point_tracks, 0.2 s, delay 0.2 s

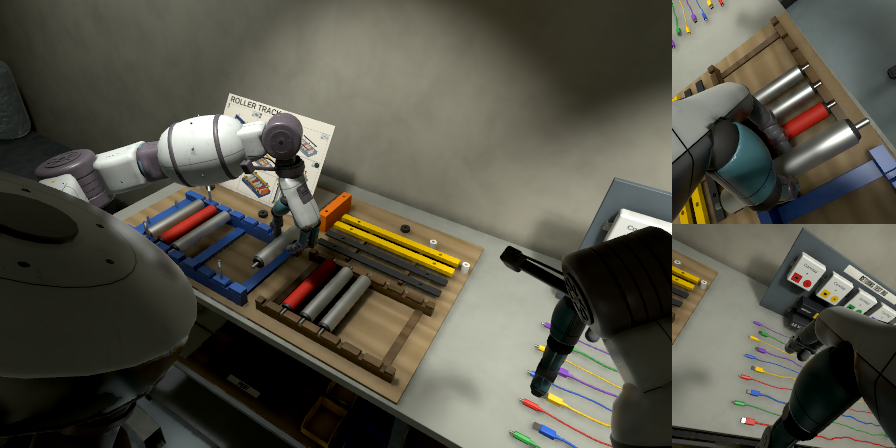R 314 177 595, -6 81 59, 72 -38 59, 119, tips 21 -14 152, 30 130 154, 6 130 155. L -119 34 1026, -38 60 70, -76 -64 14, 28, tips 22 -34 153, 30 -82 154, 5 -82 154. Base. Camera 795, 6 -81 -59
0: (599.7, 289.1, 0.524)
1: (541.1, 381.6, 0.554)
2: (582.4, 325.3, 0.636)
3: (0.021, -0.014, 0.152)
4: (0.030, 0.130, 0.154)
5: (0.006, 0.130, 0.155)
10: (301.6, 205.6, 0.942)
11: (277.4, 231.1, 1.029)
12: (292.3, 244.1, 1.022)
13: (0.022, -0.034, 0.153)
14: (0.030, -0.082, 0.154)
15: (0.005, -0.082, 0.154)
base: (0.000, 0.000, 0.000)

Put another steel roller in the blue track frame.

0: (599.8, 289.2, 0.524)
1: (541.3, 381.8, 0.554)
2: (582.6, 325.5, 0.636)
10: (263.6, 184.7, 0.971)
11: (245.1, 212.9, 1.057)
12: (255.0, 221.6, 1.053)
13: (0.024, -0.056, 0.146)
14: (0.029, -0.067, 0.150)
15: (0.006, -0.074, 0.152)
